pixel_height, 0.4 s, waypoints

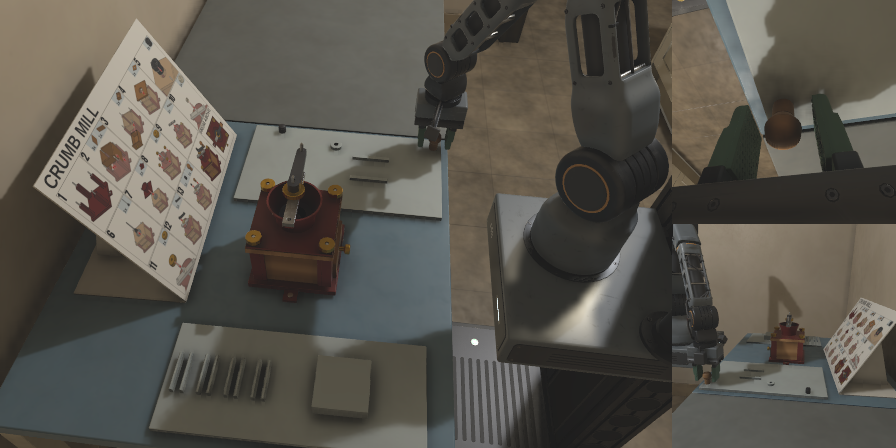R 215 744 859, 0 100 0, -99 0 12, 44. Base. Camera 782, 1 77 64, 100 -2 0

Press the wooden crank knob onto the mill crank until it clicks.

R434137037500500500460 B500500500
